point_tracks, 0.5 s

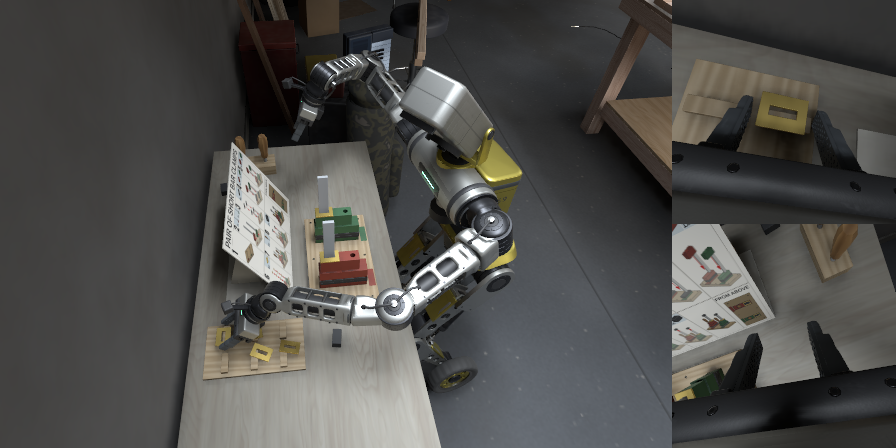R -122 -289 1404, -42 60 68, 4 -74 67, 49. L -291 289 1187, -69 54 49, -10 -73 68, 64. Base. Camera 1102, -1 -68 -74
0: (310.5, 100.0, 1.322)
1: (294.7, 137.0, 1.381)
2: (297.0, 123.8, 1.428)
10: (251.7, 312.2, 1.129)
11: (225.6, 318.6, 1.216)
12: (223.5, 347.1, 1.159)
base: (0.000, 0.000, 0.000)

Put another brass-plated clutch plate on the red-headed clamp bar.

0: (310.5, 100.0, 1.322)
1: (294.8, 136.9, 1.381)
2: (297.0, 123.7, 1.427)
10: (251.8, 312.3, 1.130)
11: (225.2, 325.6, 1.202)
12: (224.1, 339.7, 1.174)
